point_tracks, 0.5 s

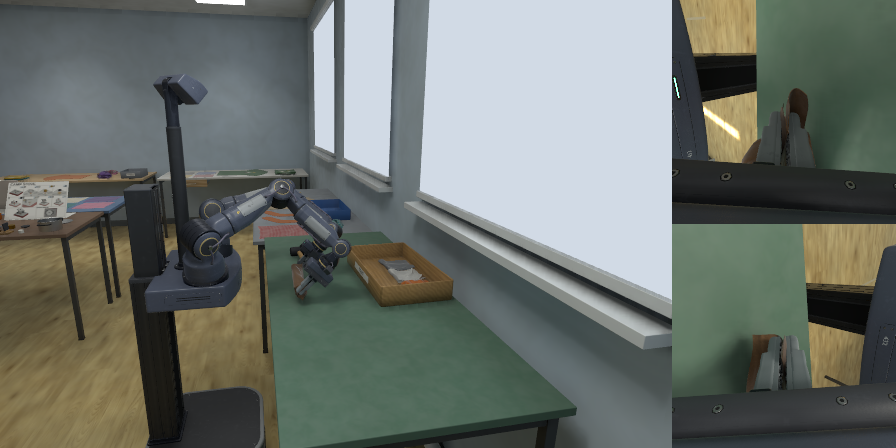R -133 249 1531, -69 71 9, -71 -65 -27, 4. L -168 189 1761, -70 71 8, 70 66 27, 4. Base. Camera 688, 0 -97 -25
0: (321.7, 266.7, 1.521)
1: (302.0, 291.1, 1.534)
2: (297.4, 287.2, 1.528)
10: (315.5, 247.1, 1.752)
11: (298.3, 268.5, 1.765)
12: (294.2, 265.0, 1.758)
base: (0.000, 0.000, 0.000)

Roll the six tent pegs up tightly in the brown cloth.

0: (321.6, 269.8, 1.523)
1: (297.9, 290.9, 1.531)
2: (294.6, 287.1, 1.525)
10: (315.6, 250.1, 1.754)
11: (294.9, 268.4, 1.761)
12: (292.0, 265.0, 1.756)
